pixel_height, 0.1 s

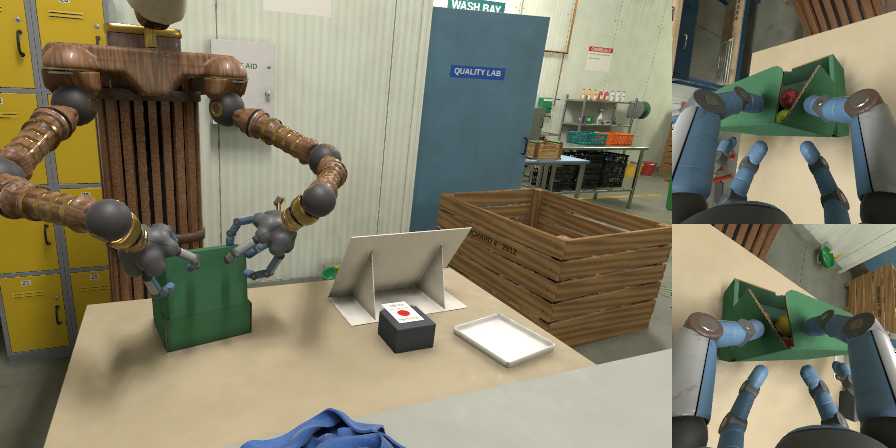R -381 455 1047, 13 65 75, 99 -12 -7, 73, tips 0 -46 179, 48 -2 179, 0 46 179, -45 0 179. L -230 454 1138, -72 65 24, 40 12 91, 72, tips 0 46 179, 47 1 179, 0 -46 179, -46 0 179. Base. Camera 682, 2 29 96, 100 -5 0

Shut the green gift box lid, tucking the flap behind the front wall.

R175268219499500500499t500501500i495503499m500500500r500500500 L235259221499500500499t500500500i499499500m500500500r500500500 B500500500
